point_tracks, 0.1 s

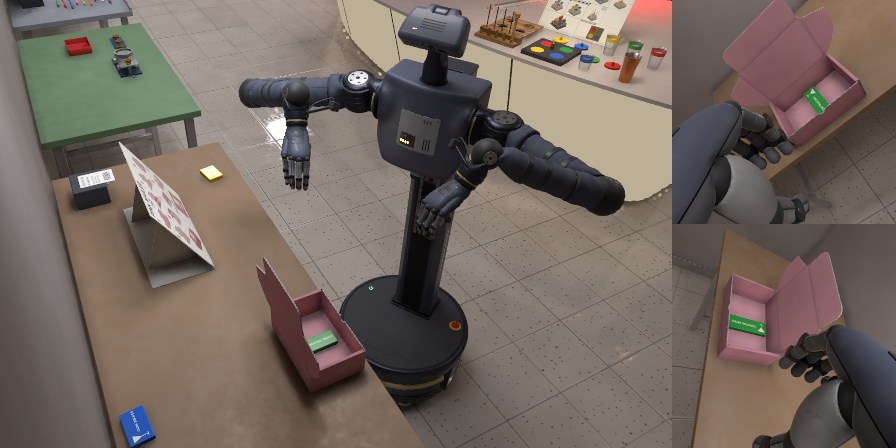R -90 -129 1557, -3 77 64, 6 64 -76, 67, tips 15 5 124, 21 88 126, 4 88 125, -12 89 121, -27 86 110. L 242 6 1410, -2 77 64, 92 -24 32, 40, tips 15 -20 124, 21 -75 126, 4 -75 126, -12 -75 122, -27 -77 109. Base. Camera 2045, 3 -77 -64
0: (301.6, 138.0, 1.480)
1: (301.8, 166.8, 1.590)
2: (302.2, 185.2, 1.523)
3: (0.015, 0.005, 0.124)
4: (0.021, 0.088, 0.126)
5: (0.004, 0.088, 0.125)
6: (-0.012, 0.089, 0.121)
7: (-0.027, 0.086, 0.110)
10: (439.3, 186.1, 1.333)
11: (443.0, 222.4, 1.419)
12: (422.1, 228.3, 1.400)
13: (0.015, -0.020, 0.124)
14: (0.021, -0.075, 0.126)
15: (0.004, -0.075, 0.126)
16: (-0.012, -0.075, 0.122)
17: (-0.027, -0.077, 0.109)
base: (0.000, 0.000, 0.000)

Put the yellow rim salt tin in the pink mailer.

0: (301.7, 137.9, 1.480)
1: (301.9, 166.7, 1.590)
2: (302.2, 185.1, 1.523)
6: (-0.013, 0.089, 0.122)
7: (-0.028, 0.090, 0.108)
10: (439.2, 186.1, 1.333)
11: (443.0, 222.5, 1.419)
12: (422.0, 228.4, 1.400)
13: (0.015, -0.019, 0.124)
14: (0.021, -0.074, 0.126)
base: (0.000, 0.000, -0.123)
